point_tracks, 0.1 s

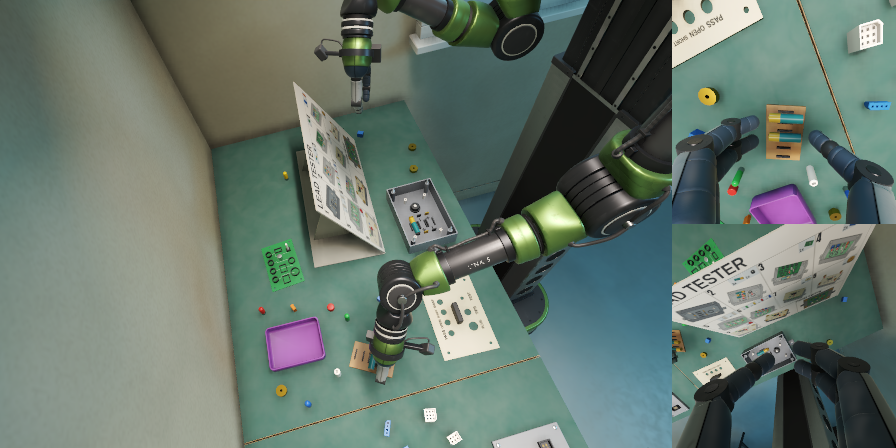R 52 -269 840, 9 52 85, 14 -85 50, 19, tips 0 -19 145, 12 18 147, -12 18 147. L 111 282 827, 10 51 85, -29 83 -47, 53, tips 0 36 145, 12 -35 147, -12 -35 146. Base. Camera 926, -9 -52 -85
0: (356.2, 50.9, 0.737)
1: (357.8, 106.5, 0.830)
2: (359.7, 93.9, 0.850)
3: (0.000, -0.019, 0.145)
4: (0.012, 0.018, 0.147)
5: (-0.012, 0.018, 0.147)
10: (387.4, 340.0, 0.724)
11: (382.3, 371.4, 0.809)
12: (390.2, 337.5, 0.844)
13: (0.000, 0.036, 0.145)
14: (0.012, -0.035, 0.147)
15: (-0.012, -0.035, 0.146)
base: (0.000, 0.000, 0.000)

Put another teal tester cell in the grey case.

0: (356.4, 50.8, 0.738)
1: (357.9, 106.3, 0.830)
2: (359.9, 93.9, 0.850)
10: (387.8, 341.4, 0.731)
11: (382.5, 372.8, 0.816)
12: (390.3, 339.2, 0.851)
